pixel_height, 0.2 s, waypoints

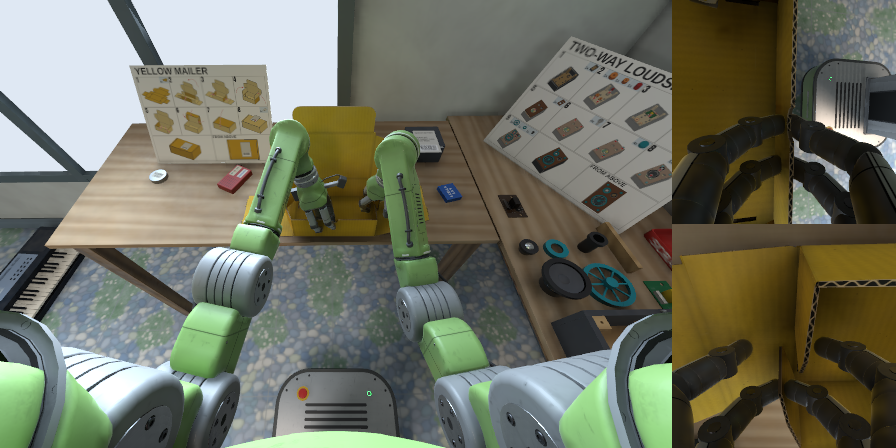R 124 594 485, 0 96 27, -100 0 -1, 46, tips 18 -31 147, 18 31 146, -18 6 144, -18 -8 145. L -27 591 408, 28 94 -21, 0 -22 -98, 0, tips 18 6 146, 18 -5 145, -18 -7 145, -18 5 145. Base. Head 0 55. Camera 647, 0 82 57, 100 0 0

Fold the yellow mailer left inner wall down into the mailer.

R377203050499500500475t500520500i500490501m500492497r500511494 L325224055499499500500t501466476i500541467m500544465r500461469 B500500500
